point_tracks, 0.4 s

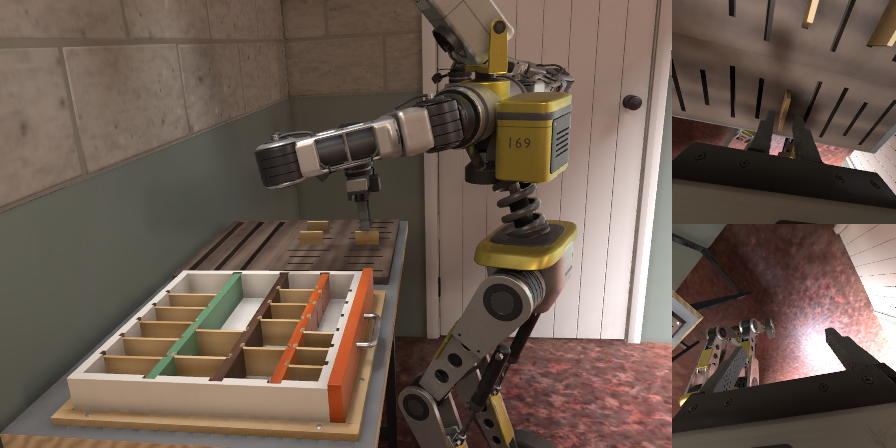R 368 -299 1705, 6 95 30, 58 -28 77, 110. L 71 -1 1350, 16 95 28, 16 -30 94, 26. Base. Camera 455, -6 -95 -30
0: (458.7, 81.5, 1.670)
1: (449.4, 126.0, 1.655)
2: (467.3, 119.8, 1.755)
10: (357.7, 173.2, 1.317)
11: (366.3, 219.7, 1.372)
12: (364.0, 225.6, 1.329)
base: (0.000, 0.000, 0.000)

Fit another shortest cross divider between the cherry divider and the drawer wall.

10: (358.3, 183.9, 1.324)
11: (366.9, 229.7, 1.379)
12: (364.7, 235.9, 1.336)
